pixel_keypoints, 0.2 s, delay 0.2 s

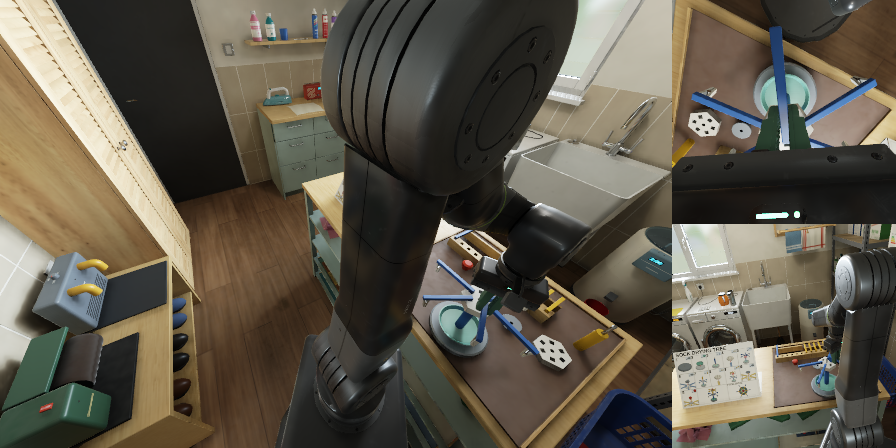R 330 183 515, -1 74 68, -85 -36 39, 9. Base. Camera 712, 0 -74 -68

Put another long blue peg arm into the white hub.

R672582521650631521640625514 B500500500
